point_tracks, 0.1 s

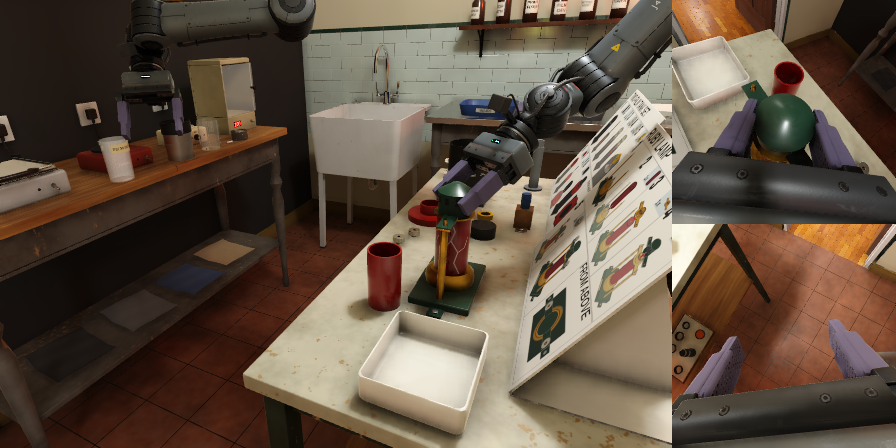R -381 -195 884, 15 97 -18, -98 12 -18, 94. L 192 -42 688, -73 69 -4, -38 -36 85, 57. Base. Camera 415, -4 -91 -40
0: (147.4, 76.6, 0.905)
1: (180.2, 126.9, 0.894)
2: (122.4, 131.4, 0.873)
10: (506.3, 146.5, 0.692)
11: (439.4, 189.9, 0.720)
12: (468.9, 204.5, 0.655)
base: (0.000, 0.000, 0.000)

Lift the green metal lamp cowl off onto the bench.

10: (506.6, 143.7, 0.690)
11: (440.6, 187.9, 0.716)
12: (467.9, 201.2, 0.656)
